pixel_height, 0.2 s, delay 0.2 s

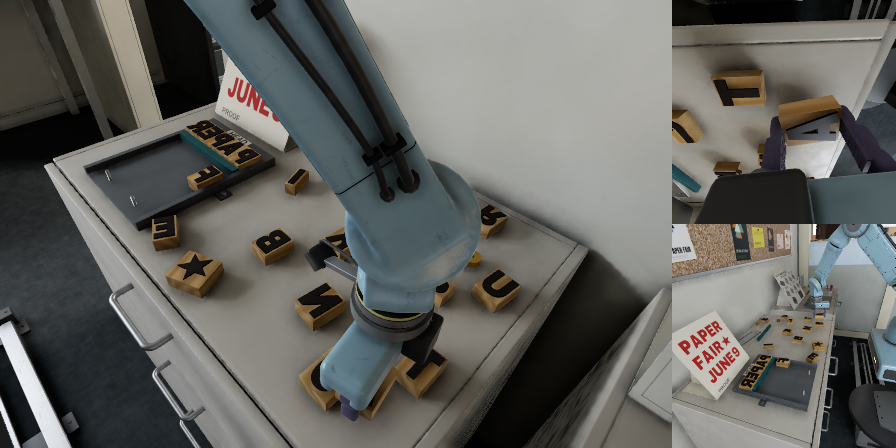R 53 378 211, 0 100 0, -56 0 -83, 49. Base. Camera 434, 2 67 74, 100 -2 0

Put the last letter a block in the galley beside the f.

R316276072500505500490 B500500500
